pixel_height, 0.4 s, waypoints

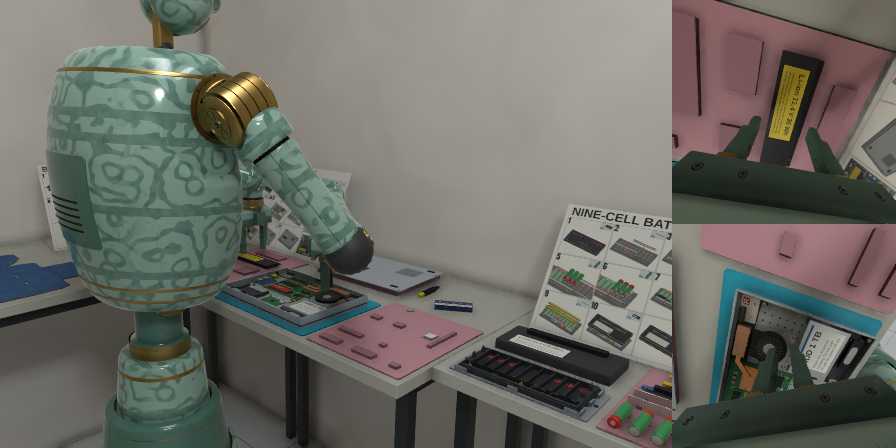R -17 442 1286, 0 100 0, -24 0 -97, 18. L -245 456 1654, 0 100 0, 70 0 72, 63. Base. Camera 506, 0 22 97, 100 -1 0

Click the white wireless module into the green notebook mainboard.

R363292065499454499509 L252246051
